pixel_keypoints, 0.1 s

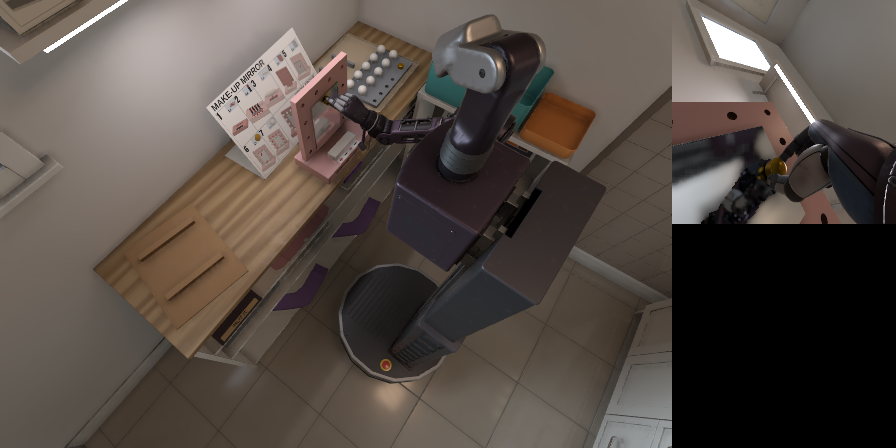R -17 -373 1052, -81 -52 27, -32 -1 -95, 9, tips 14 25 104, 12 55 105, 5 37 53, -9 36 47, -18 35 43. Base. Camera 1817, -4 -43 -90

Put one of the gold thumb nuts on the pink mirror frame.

R525344499494320495493313504t503527488i505475489m500500501r500500500l500500500 B500500500
